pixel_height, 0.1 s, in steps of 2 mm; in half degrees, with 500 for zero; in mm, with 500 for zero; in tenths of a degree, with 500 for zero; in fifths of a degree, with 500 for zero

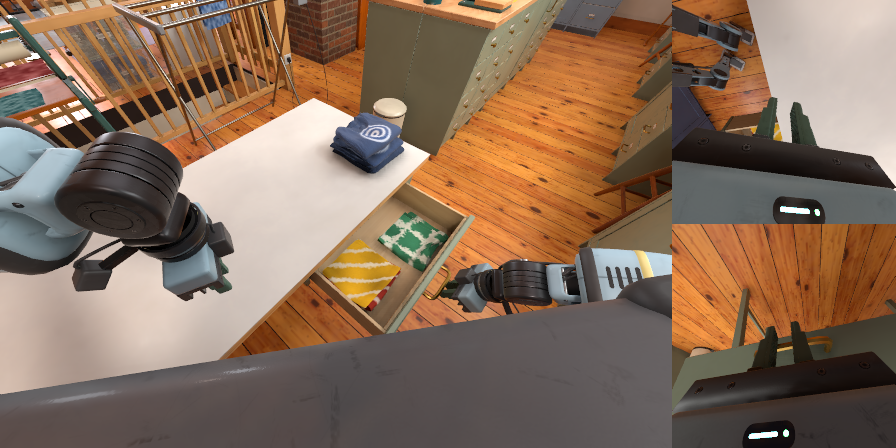R 295 617 216, -29 92 26, -68 -1 -73, 20. L -184 359 145, -1 100 0, -42 0 91, 20. Base. Head -8 55. Camera 1310, 0 82 57, 100 0 0

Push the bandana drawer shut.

R438283347501500501501 L220277475 B500500500
